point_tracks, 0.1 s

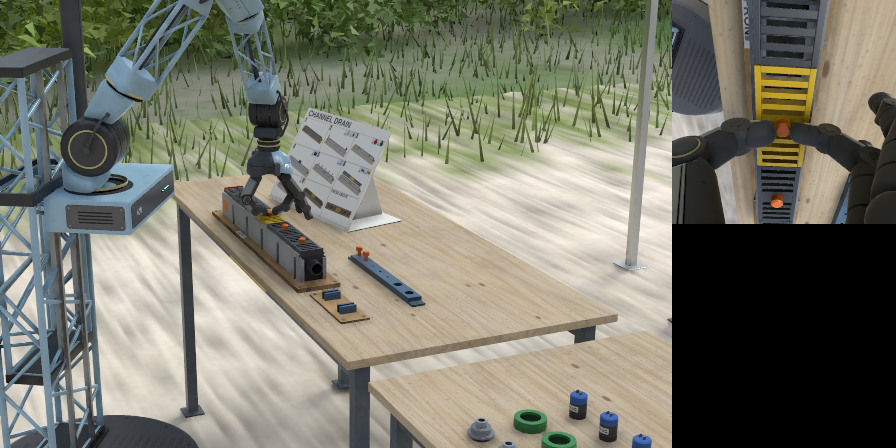R -173 -26 2895, 0 95 31, 92 -12 37, 13, tips 0 -20 156, 30 95 175, 0 16 159, -30 96 176. Base. Camera 925, 0 -96 -30
0: (268.2, 168.9, 2.858)
1: (263.3, 213.9, 2.889)
2: (275.0, 212.4, 2.901)
3: (0.000, -0.020, 0.156)
4: (0.030, 0.095, 0.175)
5: (0.000, 0.016, 0.159)
6: (-0.030, 0.096, 0.176)
base: (0.000, 0.000, 0.000)

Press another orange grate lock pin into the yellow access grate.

0: (269.6, 161.7, 2.849)
1: (262.8, 207.1, 2.878)
2: (278.1, 205.2, 2.894)
3: (0.000, -0.027, 0.157)
4: (0.030, 0.102, 0.172)
5: (0.000, 0.023, 0.159)
6: (-0.030, 0.102, 0.173)
